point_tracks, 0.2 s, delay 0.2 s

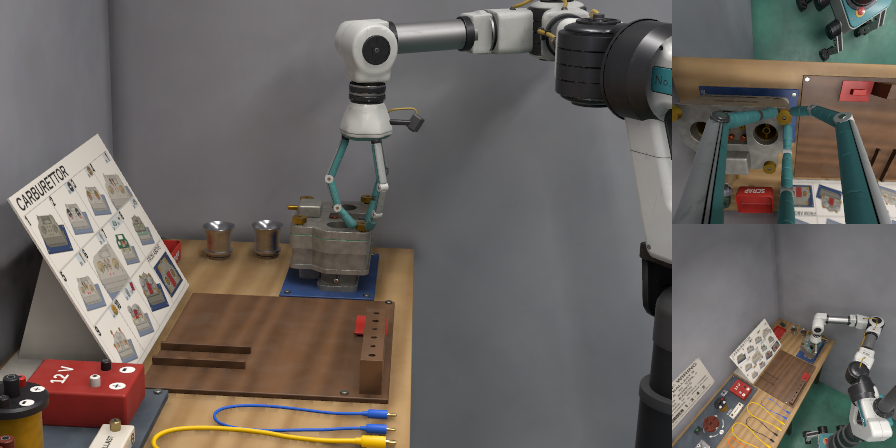R 45 -5 1873, -2 96 28, -53 23 -81, 22, tips 0 -17 199, 16 8 199, -12 14 199. Base. Camera 644, 2 -96 -28
0: (364.4, 150.0, 1.839)
1: (368.6, 217.3, 1.891)
2: (355.5, 223.0, 1.856)
3: (0.000, -0.017, 0.199)
4: (0.016, 0.008, 0.199)
5: (-0.012, 0.014, 0.199)
base: (0.000, 0.000, 0.000)

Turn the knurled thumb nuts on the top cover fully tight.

0: (366.0, 132.2, 1.882)
1: (368.8, 197.3, 1.940)
2: (358.7, 204.4, 1.896)
3: (0.000, -0.021, 0.199)
4: (0.018, 0.009, 0.199)
5: (-0.017, 0.013, 0.199)
